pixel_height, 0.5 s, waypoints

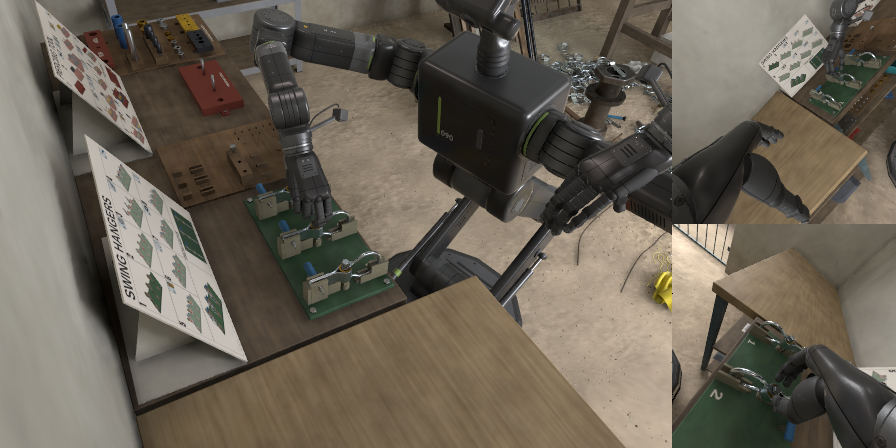R -25 775 798, -1 100 1, 39 1 -92, 18, tips 15 30 124, 24 63 125, 7 63 125, -10 40 66, -21 39 60. L 382 550 582, 0 100 0, 98 0 22, 96, tips 15 12 123, 21 -106 124, 4 -106 125, -13 -107 122, -28 -104 102. Base. Camera 861, 2 71 71, 100 -2 0

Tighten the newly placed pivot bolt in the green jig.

R314215085500382499501t500500500m500499500r500500500l501500499 L584210311 B500500500
